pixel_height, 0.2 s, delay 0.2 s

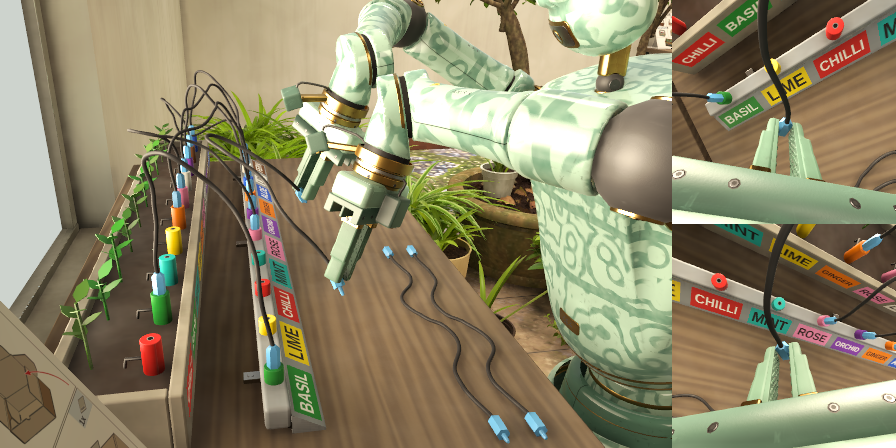R -44 282 847, -40 91 10, -61 -35 71, 13. L 7 320 645, -35 93 -11, 49 28 82, 13. Base. Camera 437, 0 37 93, 100 -1 0

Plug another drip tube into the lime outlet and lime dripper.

R298186158478521518487 L331266117516484521487 B500500500
